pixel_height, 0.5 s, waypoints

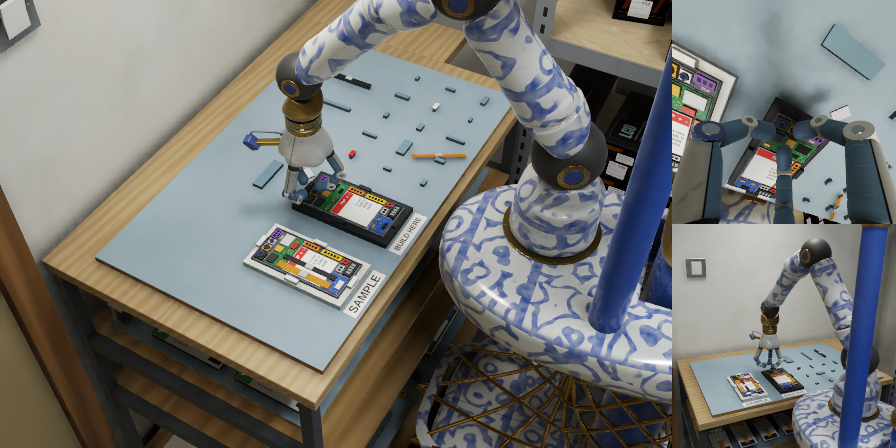R -82 1070 1059, 0 100 0, 51 0 86, 22, tips 0 -19 132, 17 10 133, -16 9 132. Base. Camera 1120, -2 74 67, 100 3 0

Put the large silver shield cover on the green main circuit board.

R306186051499494501535t500482506i517510508m482510508 B500500500
